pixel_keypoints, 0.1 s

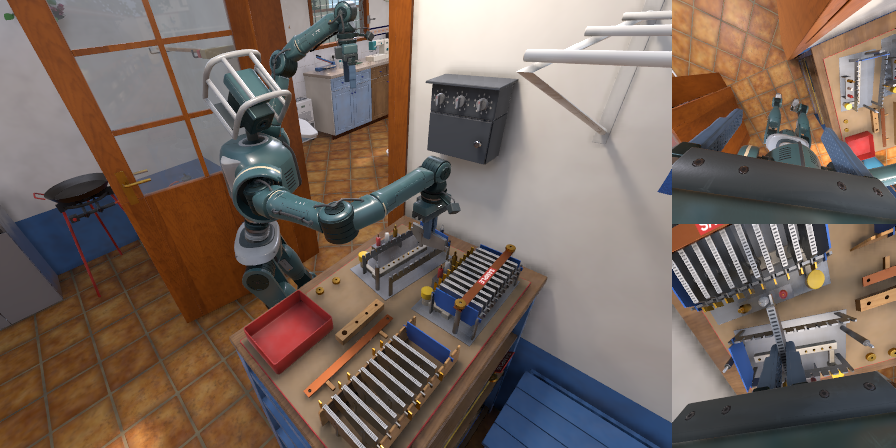R 279 28 951, 8 82 56, -80 39 -46, 8. L 50 -515 1144, 9 82 57, 14 55 -82, 110. Base. Camera 1683, -9 -82 -57

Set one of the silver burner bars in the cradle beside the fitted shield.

R595449548595497542590500547 L510230500 B500500500
